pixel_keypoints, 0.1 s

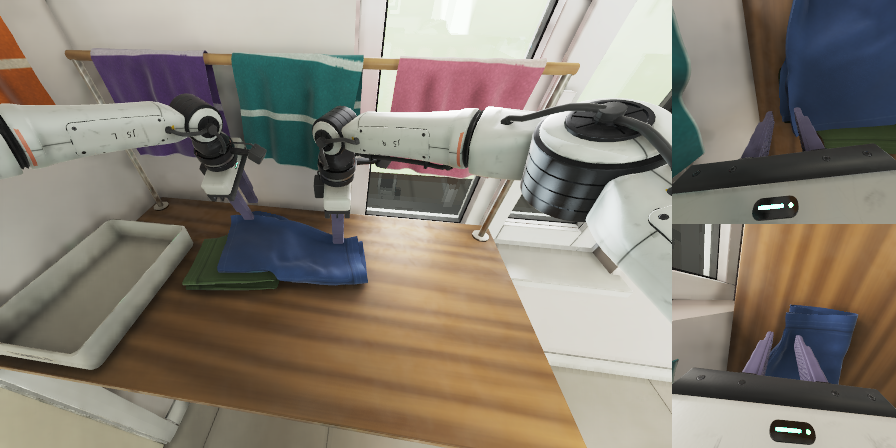R 5 15 605, 2 63 77, -1 77 -63, 40. L -215 -42 634, 4 49 87, -5 87 -49, 38. Base. Head 0 42. Camera 468, 0 -74 -67

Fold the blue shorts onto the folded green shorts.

R503446463502483478503517473 L392421476410484484415450485 B500500500 E499500
